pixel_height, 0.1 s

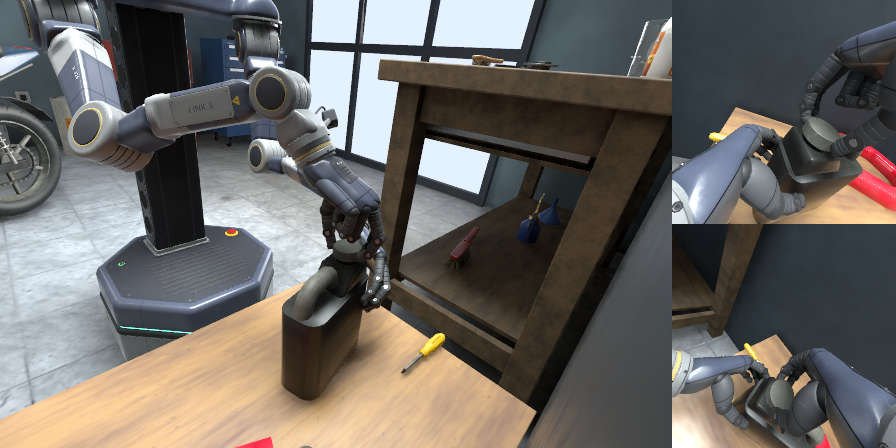R 40 250 446, 0 100 0, 91 0 -42, 35, tips 13 22 124, 24 71 125, 5 72 125, -10 41 57, -22 42 51. L 46 340 453, -46 48 -75, -85 0 52, 64, tips 18 -7 124, 23 -85 125, 5 -86 125, -11 -86 121, -28 -84 109. Camera 453, 4 43 90, 100 -8 0

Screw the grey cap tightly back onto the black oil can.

R347246201500516501485t506539484i497478493m500478491r500502499l500500499 L344294102501500499485t491453487i498525496m500511498r500506500l500499500
